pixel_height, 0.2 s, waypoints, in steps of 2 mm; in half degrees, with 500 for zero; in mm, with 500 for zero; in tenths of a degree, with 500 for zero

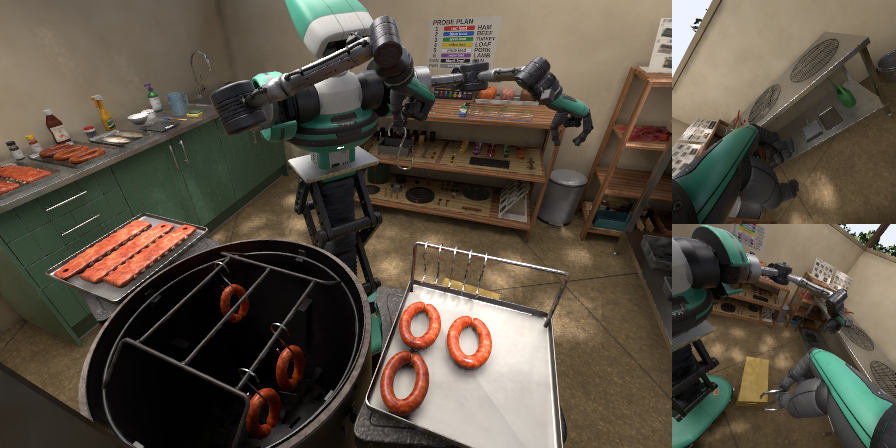R 133 256 755, -11 98 16, 79 -1 61, 0, tips 14 41 124, 19 49 125, 6 45 63, -10 43 56, -22 42 51. L 625 373 907, 17 98 7, -95 15 26, 31, tips 15 -24 125, 24 -70 125, 7 -70 126, -10 -40 66, -22 -39 60. Base. Camera 1566, -3 56 83, 100 6 0

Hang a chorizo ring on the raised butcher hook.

R400126655t503511495i500489495m500500500r500500500l501499501 L566139596500500500499t500500500m500500500r500500500l500500500 B501499443
